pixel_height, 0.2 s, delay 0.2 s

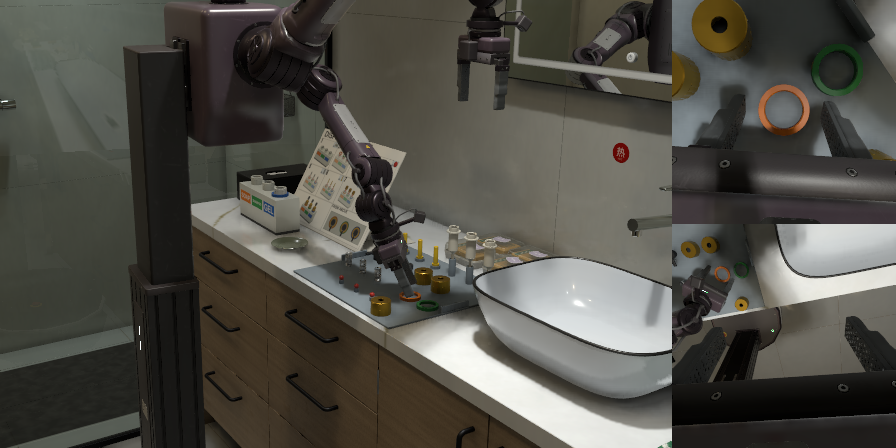R 285 248 1656, 0 100 0, 44 0 -90, 110. L 174 709 1836, 41 91 -6, -16 0 -99, 69. Base. Camera 746, 0 29 96, 100 0 0

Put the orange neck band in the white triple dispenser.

R479098498500500500500 L408290023500500500479 B500500500
